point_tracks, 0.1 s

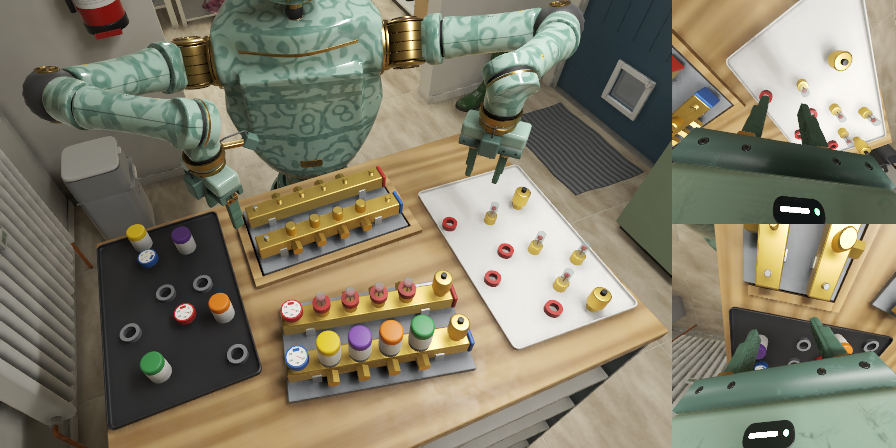R -214 -25 866, 5 63 78, 72 52 -46, 70. L 287 -101 882, 4 63 78, 90 31 -30, 41. Base. Camera 767, -4 -63 -78
0: (206.8, 164.2, 0.773)
1: (209.8, 198.1, 0.887)
2: (238.0, 221.9, 0.845)
10: (496.3, 122.3, 0.789)
11: (497.6, 175.9, 0.873)
12: (466.5, 167.2, 0.891)
base: (0.000, 0.000, 0.000)

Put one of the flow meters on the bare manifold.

0: (187.0, 179.0, 0.761)
1: (202.7, 210.7, 0.876)
2: (209.0, 238.0, 0.832)
10: (511.0, 139.2, 0.804)
11: (510.6, 192.2, 0.884)
12: (481.5, 179.8, 0.909)
